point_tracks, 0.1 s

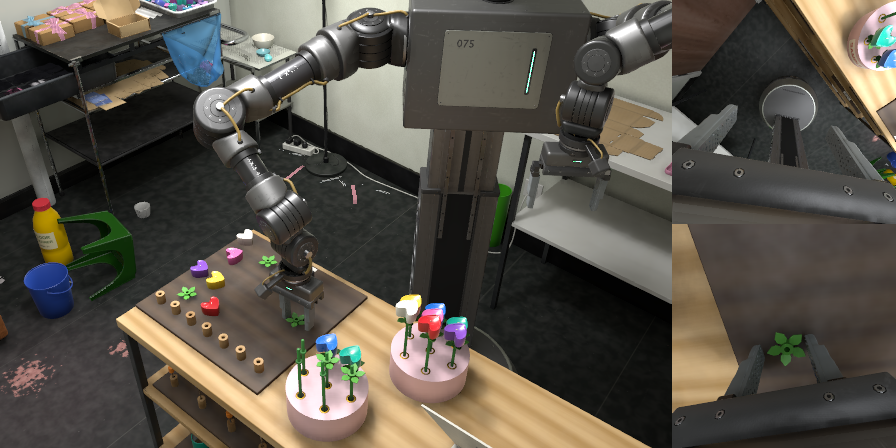R -84 206 1420, 0 80 60, -82 -34 45, 51. L 439 -43 1263, 0 80 60, -100 -5 6, 110. Camera 1043, 0 -80 -60
0: (294.8, 276.0, 1.348)
1: (309.8, 324.1, 1.404)
2: (283.9, 310.7, 1.436)
10: (575.2, 147.3, 1.191)
11: (527.3, 199.5, 1.266)
12: (595.4, 202.6, 1.259)

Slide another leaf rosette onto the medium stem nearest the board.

0: (294.6, 276.2, 1.348)
1: (307.4, 323.1, 1.406)
2: (285.9, 312.0, 1.433)
10: (575.3, 147.4, 1.191)
11: (527.3, 199.6, 1.266)
12: (595.4, 202.7, 1.259)
